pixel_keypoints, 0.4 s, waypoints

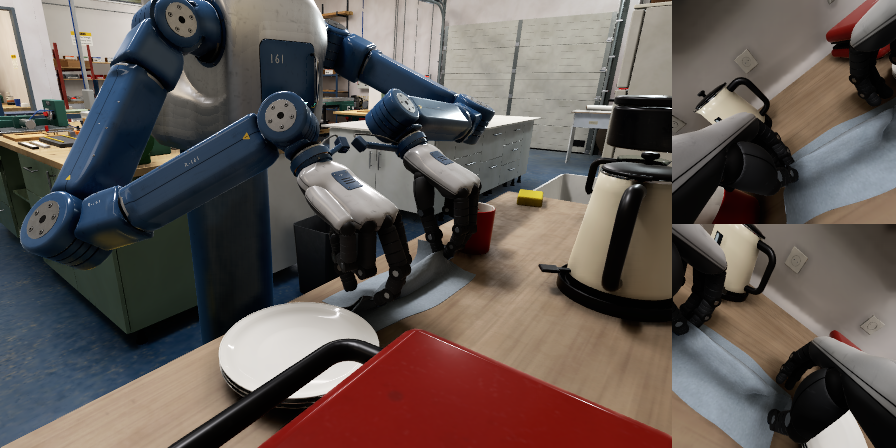R 48 94 639, 6 96 27, 73 14 -66, 46, tips 21 33 177, 34 100 178, 9 101 178, -14 57 94, -30 56 85. L 206 43 787, 7 96 26, -73 -12 67, 0, tips 29 -59 177, 33 -81 177, 11 -69 178, -14 -61 80, -31 -59 73. Camera 344, 0 -95 -32

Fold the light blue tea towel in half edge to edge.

R525480506503579524550604497t500486500i500515500m500513500r500501500l500500500 L606439500601530503612533498t496466485i498513495m496515492r500500500l501500500
